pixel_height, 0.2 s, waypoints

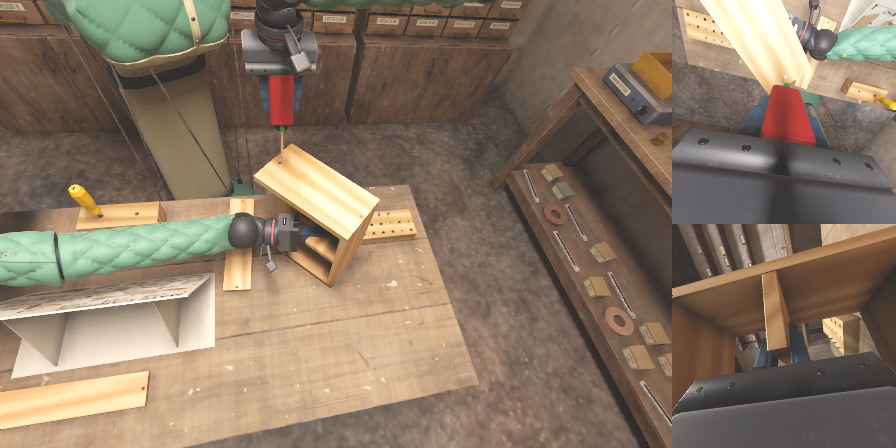R 74 710 390, 100 0 0, 0 100 0, 15. L -47 410 495, 0 100 1, -98 0 -19, 42. Base. Camera 868, 11 85 51, 99 -13 0

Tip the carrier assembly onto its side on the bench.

R327235158500500500485 L298094474500500500490 B500500500
